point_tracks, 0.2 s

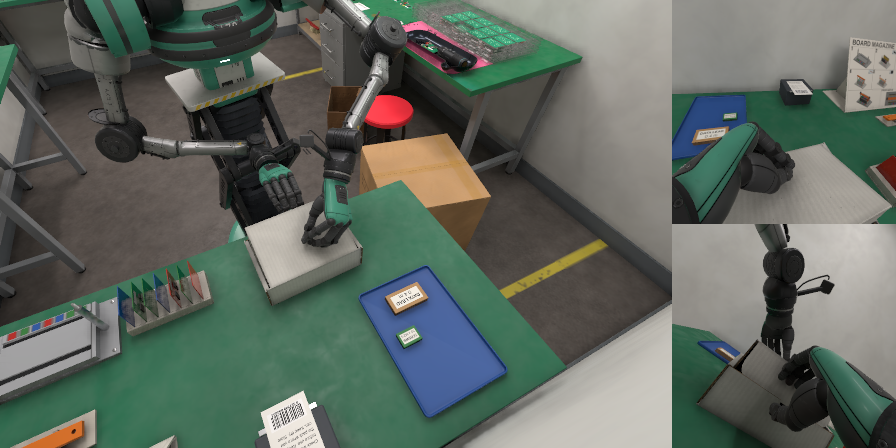R -97 -38 817, 38 92 5, 29 -6 -95, 34, tips 15 22 125, 21 71 125, 4 72 125, -13 73 122, -27 74 109. L -61 30 720, -59 69 42, -45 -71 54, 0, tips 13 -41 124, 22 -49 125, 4 -51 125, -13 -58 122, -26 -54 110. Base. Camera 692, -3 -63 -77
0: (276.4, 162.0, 0.810)
1: (293.5, 208.7, 0.843)
2: (297.4, 206.3, 0.791)
3: (0.015, 0.022, 0.125)
4: (0.021, 0.071, 0.125)
5: (0.004, 0.072, 0.125)
6: (-0.013, 0.073, 0.122)
7: (-0.027, 0.074, 0.109)
10: (340.1, 196.7, 0.670)
11: (305.1, 233.3, 0.725)
12: (308.8, 240.1, 0.715)
13: (0.013, -0.041, 0.124)
14: (0.022, -0.049, 0.125)
15: (0.004, -0.051, 0.125)
16: (-0.013, -0.058, 0.122)
17: (-0.026, -0.054, 0.110)
base: (0.000, 0.000, 0.000)

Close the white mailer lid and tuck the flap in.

0: (276.9, 164.9, 0.821)
1: (293.3, 211.1, 0.855)
2: (297.2, 208.9, 0.801)
4: (0.021, 0.074, 0.126)
5: (0.004, 0.072, 0.126)
10: (338.7, 197.9, 0.681)
11: (304.1, 234.1, 0.735)
12: (307.9, 240.7, 0.725)
13: (0.014, -0.044, 0.123)
14: (0.022, -0.051, 0.125)
15: (0.004, -0.050, 0.124)
16: (-0.013, -0.055, 0.121)
17: (-0.027, -0.053, 0.109)
